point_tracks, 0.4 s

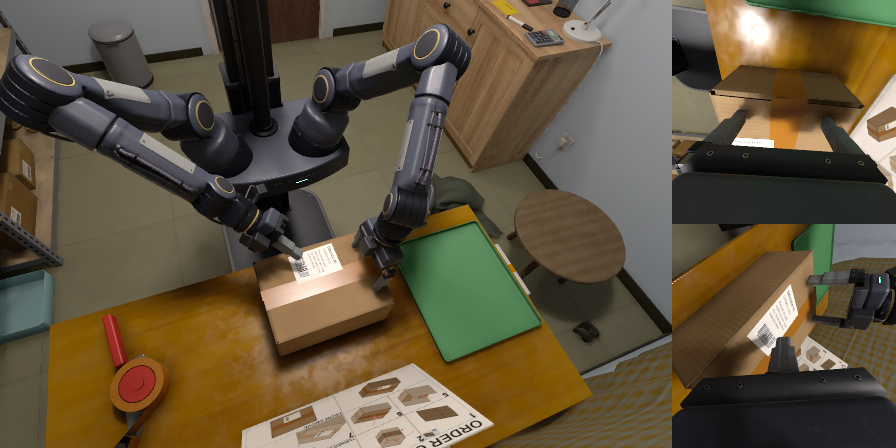R -91 68 829, 71 56 43, 68 -41 -60, 0. L 74 97 864, -27 57 77, 37 80 -47, 110. Base. Camera 918, 7 -52 -85
0: (253.6, 223.6, 0.778)
1: (292.9, 254.0, 0.835)
2: (298.2, 250.9, 0.823)
10: (384.5, 236.3, 0.771)
11: (377.0, 287.3, 0.834)
12: (354.9, 241.1, 0.894)
base: (0.000, 0.000, 0.000)

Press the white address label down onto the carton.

0: (280.1, 232.3, 0.768)
1: (315.5, 255.1, 0.847)
2: (321.7, 252.9, 0.835)
10: (383.8, 237.8, 0.778)
11: (376.5, 288.4, 0.840)
12: (354.7, 242.6, 0.901)
